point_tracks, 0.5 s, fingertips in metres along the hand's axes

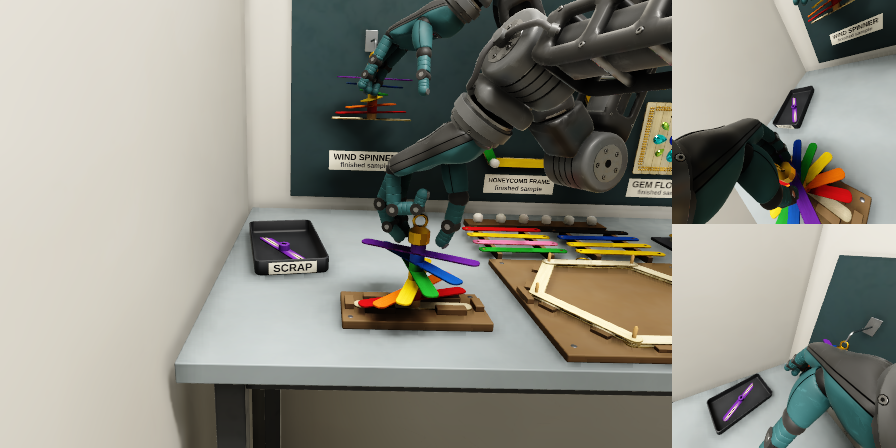R 88 -212 770, -31 95 2, -69 -25 68, 96, tips 15 -12 123, 21 106 124, 4 106 125, -13 107 122. L 102 10 597, -2 95 31, 85 18 -50, 35, tips 15 -22 124, 24 -72 125, 6 -72 125, -10 -40 66. Camera 300, 3 -95 -31
0: (417.1, 9.4, 0.768)
1: (422.6, 86.7, 0.731)
2: (364.6, 82.4, 0.810)
3 thumb: (0.015, -0.012, 0.123)
4 index: (0.021, 0.106, 0.124)
5 middle: (0.004, 0.106, 0.125)
6 ring: (-0.013, 0.107, 0.122)
10: (428.6, 129.6, 0.560)
11: (443.1, 235.9, 0.583)
12: (399.8, 227.3, 0.611)
13 thumb: (0.015, -0.022, 0.124)
14 index: (0.024, -0.072, 0.125)
15 middle: (0.006, -0.072, 0.125)
16 ring: (-0.010, -0.040, 0.066)

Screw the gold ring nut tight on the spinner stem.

0: (416.9, 9.6, 0.768)
1: (422.5, 87.0, 0.731)
2: (364.5, 82.6, 0.810)
10: (428.4, 128.9, 0.562)
11: (438.1, 228.9, 0.607)
12: (401.1, 232.5, 0.590)
13 thumb: (0.015, -0.026, 0.124)
14 index: (0.024, -0.067, 0.125)
15 middle: (0.006, -0.067, 0.125)
